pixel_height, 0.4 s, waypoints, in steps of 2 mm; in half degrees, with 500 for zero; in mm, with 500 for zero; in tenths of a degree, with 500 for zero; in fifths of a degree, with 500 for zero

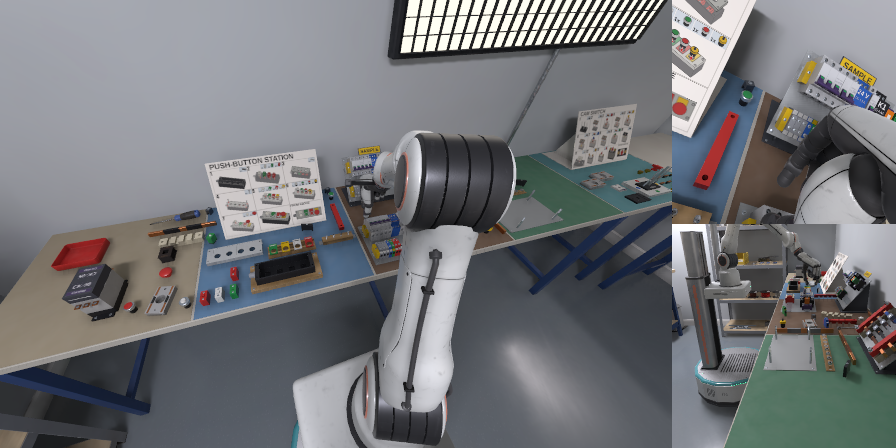R 113 616 699, -3 100 -1, -6 1 100, 18, tips 21 38 176, 21 95 178, 9 61 104, -14 56 91, -31 55 84. Base. Head -19 45. Camera 1587, 0 71 71, 100 0 0

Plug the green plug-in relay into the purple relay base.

R322212484500508500499t500500500i500499500m500501502r500501502l500500501 B500500500 E501500
